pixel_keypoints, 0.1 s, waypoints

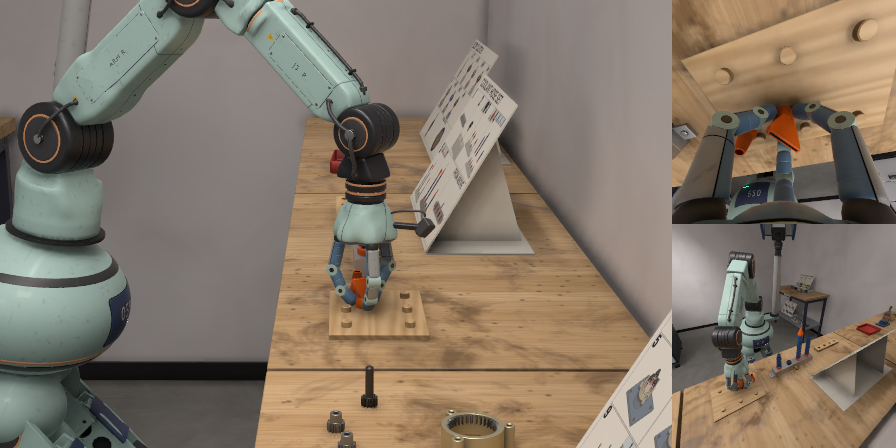R 42 109 1667, -1 97 26, -72 17 -67, 21, tips 0 -18 146, 17 10 146, -16 9 147. Base. Camera 1410, 0 -97 -25

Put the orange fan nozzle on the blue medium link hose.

R528491500533605497521610503t500514493i484492491m517490490 B500500500
